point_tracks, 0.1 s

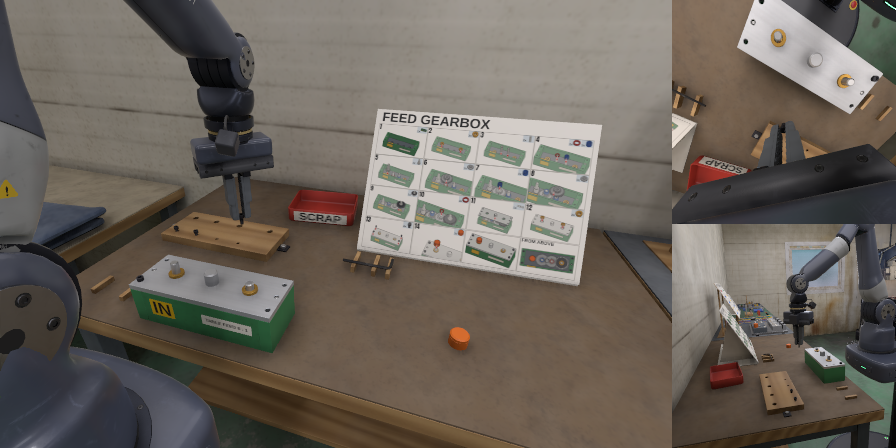R -159 -22 563, -3 87 48, -87 22 -45, 8. Base. Camera 394, 2 -88 -48
0: (230.4, 137.5, 0.505)
1: (247.5, 207.8, 0.569)
2: (230.6, 211.3, 0.556)
base: (0.000, 0.000, 0.000)

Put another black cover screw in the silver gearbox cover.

0: (236.5, 139.9, 0.488)
1: (250.6, 212.0, 0.552)
2: (240.1, 216.1, 0.539)
